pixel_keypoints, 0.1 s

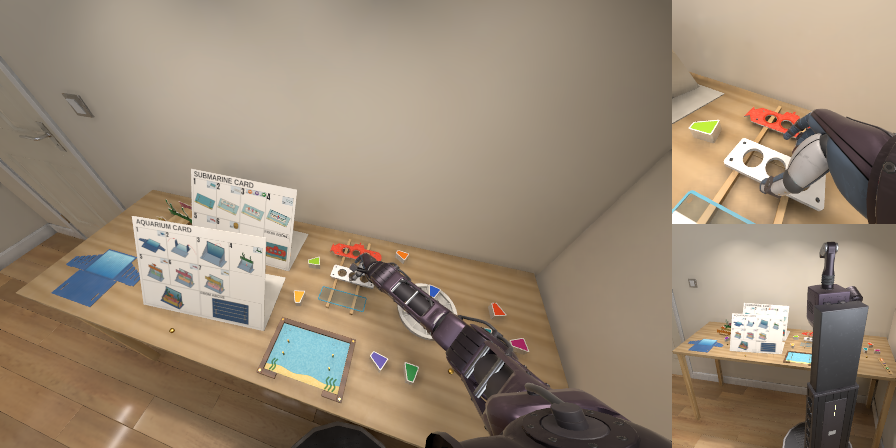R 63 154 829, -49 49 72, 29 -69 67, 40, tips 13 3 104, 13 77 106, 5 36 60, -8 34 53, -18 33 48. Base. Camera 764, 0 -70 -72

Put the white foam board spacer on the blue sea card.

R539545500514580496520554504t500497500i500502500m500501503r500500502l500500500 B500500500
